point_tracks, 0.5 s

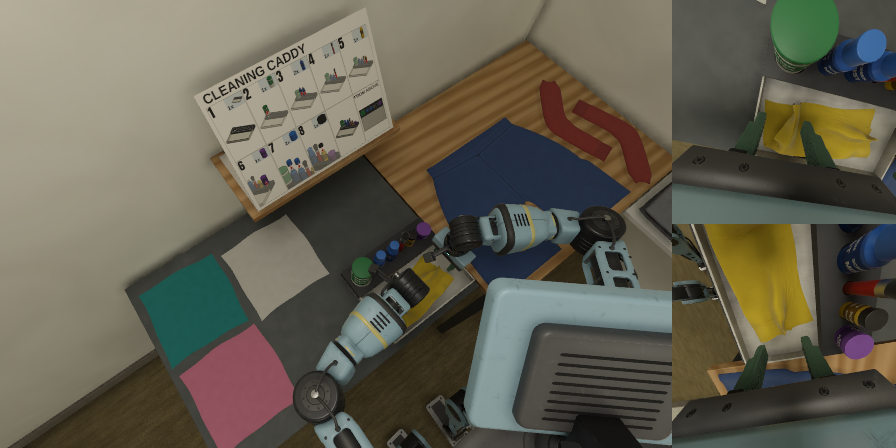R 313 105 1158, -1 40 92, -63 -71 30, 47. L 145 204 1114, -11 27 96, 79 -55 25, 49. Base. Camera 1210, 0 -40 -92
0: (454.3, 244.9, 1.048)
1: (450.9, 267.8, 1.148)
2: (434.4, 250.7, 1.169)
10: (398.2, 291.3, 0.999)
11: (396.3, 288.6, 1.123)
12: (377.4, 303.4, 1.105)
base: (0.000, 0.000, 0.000)

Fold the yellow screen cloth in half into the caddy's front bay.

0: (450.1, 248.9, 1.081)
1: (446.1, 269.6, 1.182)
2: (432.7, 255.6, 1.199)
10: (400.4, 287.4, 1.036)
11: (396.2, 286.4, 1.158)
12: (382.1, 298.7, 1.143)
